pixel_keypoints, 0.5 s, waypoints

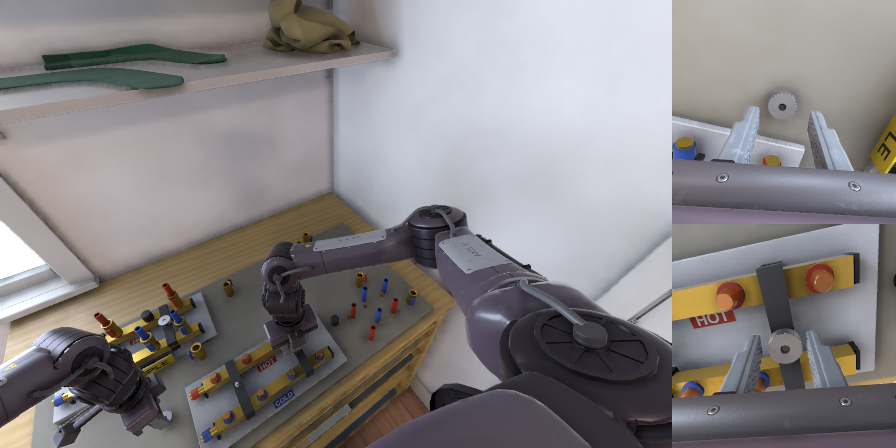R -101 303 691, 0 74 67, 88 -32 36, 40. L -383 406 595, 0 74 67, -70 -48 53, 44. Base. Camera 764, 0 -74 -67

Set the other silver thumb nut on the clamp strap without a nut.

R454642500454696485464663515 L301759527322767523332803524 B500500500
